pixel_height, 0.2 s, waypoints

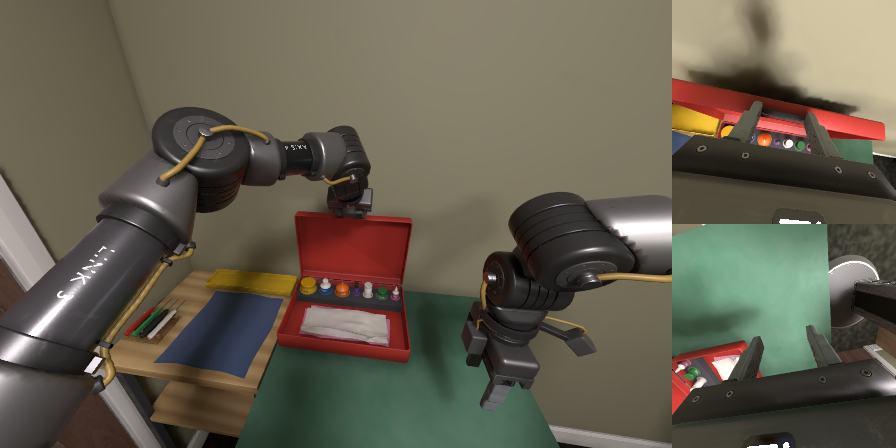R 240 417 254, -1 100 0, -15 0 -99, 60. L 46 296 661, 10 70 70, 99 0 -15, 60. Base. Camera 610, 0 45 89, 100 0 0

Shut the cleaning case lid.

R480379194501500499500 L349231294499500500490 B500500499
